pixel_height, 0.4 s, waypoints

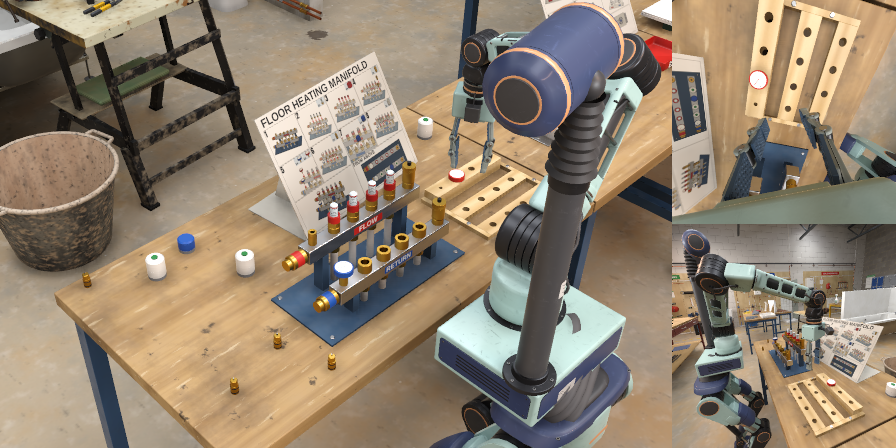R 305 1115 1645, 0 100 -2, 95 0 -31, 55. Base. Camera 1253, 0 62 78, 100 0 0

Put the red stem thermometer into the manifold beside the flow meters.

R459161082502497499500
